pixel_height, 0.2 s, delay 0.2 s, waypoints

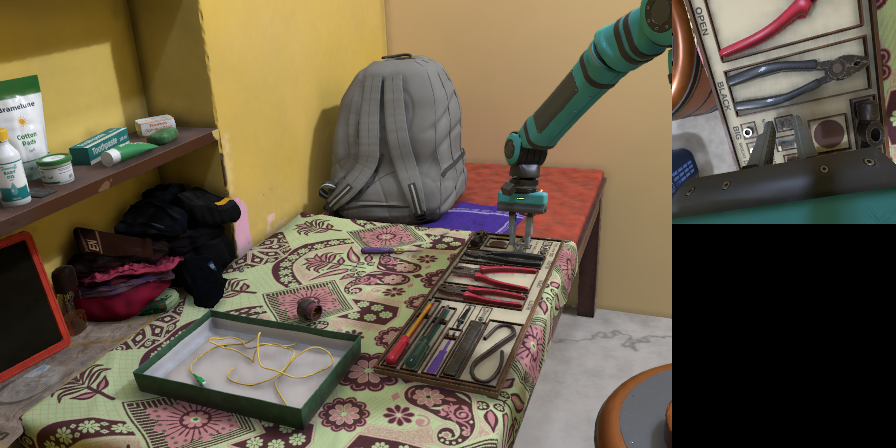R 393 686 1556, -11 97 -22, -90 0 44, 25. Base. Camera 725, -3 36 93, 100 8 0

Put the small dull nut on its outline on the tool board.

R489219094497518501500 B500500500
